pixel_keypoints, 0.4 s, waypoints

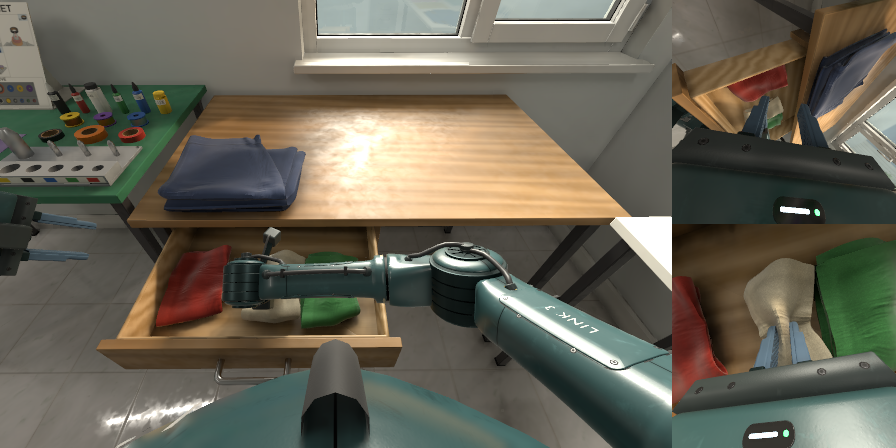R -132 130 629, 0 21 98, 100 0 0, 17. L -425 27 486, 41 16 90, 18 -98 9, 41. Base. Head 0 46. Camera 1228, 0 -70 -72

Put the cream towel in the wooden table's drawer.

R419592502428592502441592502 L141507501
